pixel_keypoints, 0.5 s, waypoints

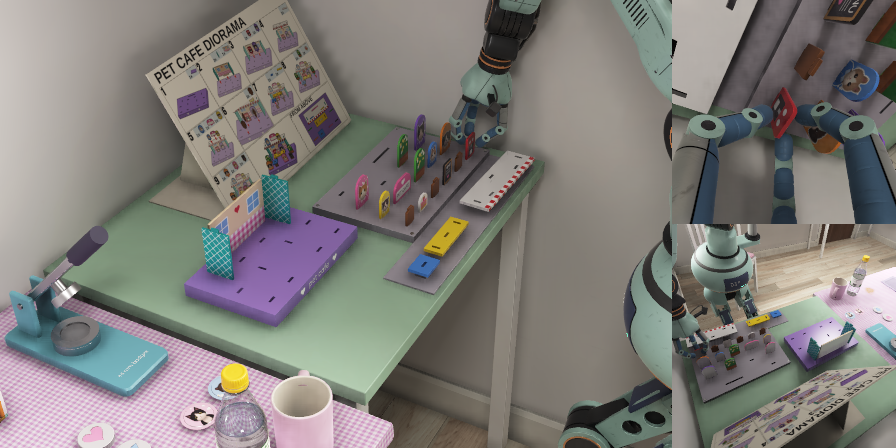R 251 -165 1873, -18 77 62, -85 -44 29, 24, tips 0 -20 147, 17 10 147, -17 10 146. Base. Camera 981, -4 -82 -57

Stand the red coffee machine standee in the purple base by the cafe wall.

R651286500639372501627363499t500510500i492495500m506497500
